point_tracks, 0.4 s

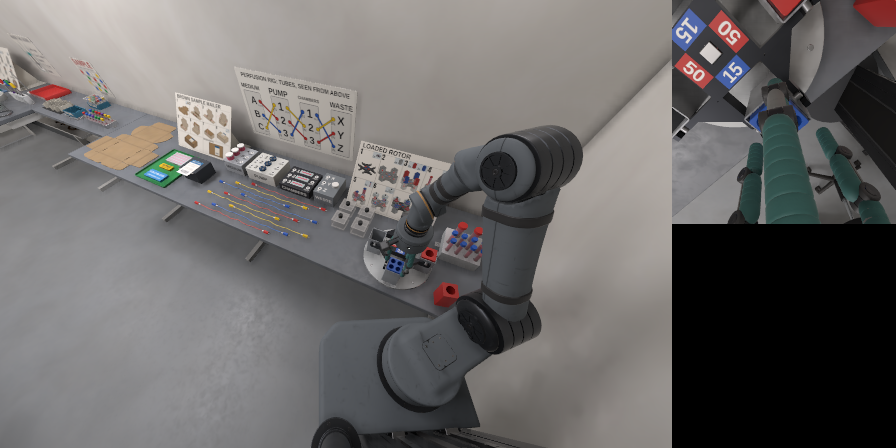R 220 132 775, 0 61 79, 90 34 -26, 71. Base. Camera 1631, 0 -61 -79
0: (407.4, 242.3, 0.679)
1: (385.9, 256.1, 0.786)
2: (411.7, 266.2, 0.763)
base: (0.000, 0.000, 0.000)

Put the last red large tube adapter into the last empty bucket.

0: (433.4, 249.0, 0.650)
1: (407.1, 263.7, 0.754)
2: (435.1, 272.0, 0.735)
